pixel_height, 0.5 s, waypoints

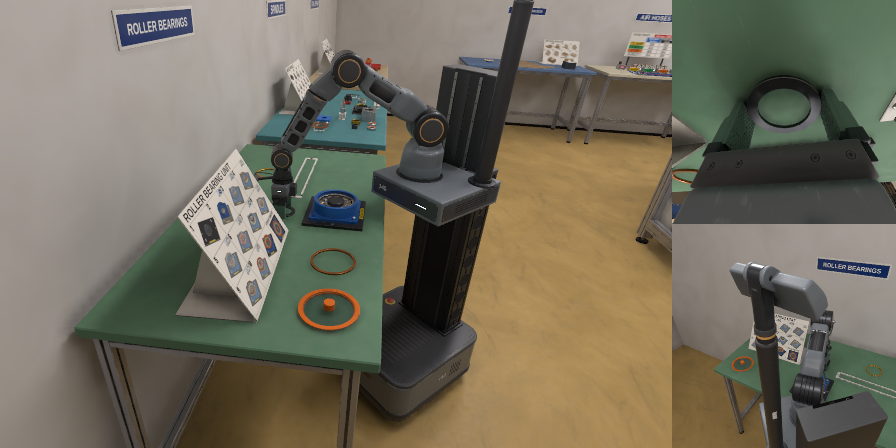R -152 665 1292, 0 100 0, 11 0 99, 83. Base. Camera 677, 2 49 87, 100 -5 0

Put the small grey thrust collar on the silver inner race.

R287194065500500500488 B500500500
